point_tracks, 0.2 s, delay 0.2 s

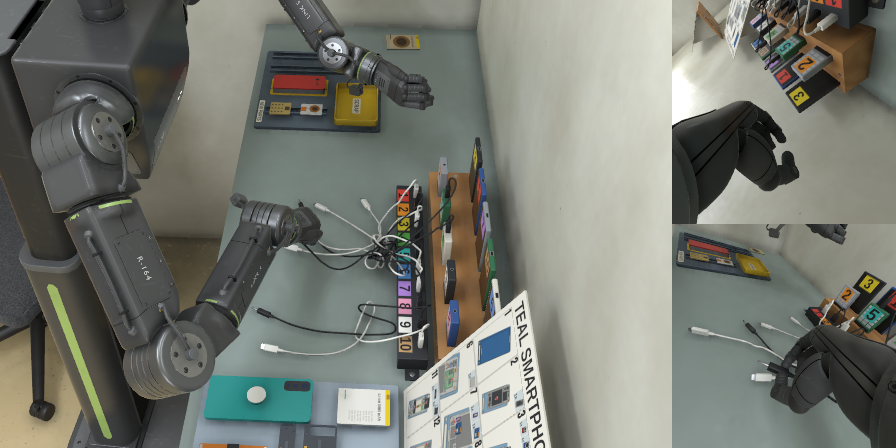R -80 25 1464, -20 47 86, 75 -49 44, 0, tips 15 31 90, 15 48 91, 5 37 54, -8 36 48, -18 35 44. L 188 -253 1548, 98 1 19, -12 -70 70, 6, tips 14 -26 90, 15 -53 92, 5 -37 62, -9 -34 55, -18 -32 50. Base. Camera 1109, 0 -71 -71
0: (302.2, 204.8, 1.361)
1: (287.0, 239.5, 1.460)
2: (295.5, 234.1, 1.469)
3: (0.015, 0.031, 0.090)
4: (0.015, 0.048, 0.091)
5: (0.005, 0.037, 0.054)
6: (-0.008, 0.036, 0.048)
7: (-0.018, 0.035, 0.044)
10: (371.8, 89.4, 1.525)
11: (431.0, 88.2, 1.557)
12: (433.8, 96.0, 1.539)
13: (0.014, -0.026, 0.090)
14: (0.015, -0.053, 0.092)
15: (0.005, -0.037, 0.062)
16: (-0.009, -0.034, 0.055)
17: (-0.018, -0.032, 0.050)
base: (0.000, 0.000, 0.000)

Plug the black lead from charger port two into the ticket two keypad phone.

0: (305.2, 168.0, 1.364)
1: (306.9, 215.3, 1.455)
2: (314.0, 208.5, 1.464)
3: (0.016, 0.034, 0.088)
4: (0.015, 0.045, 0.090)
6: (-0.009, 0.036, 0.049)
10: (372.0, 89.4, 1.526)
11: (431.2, 88.1, 1.557)
12: (434.0, 96.1, 1.539)
14: (0.015, -0.053, 0.091)
17: (-0.018, -0.033, 0.049)
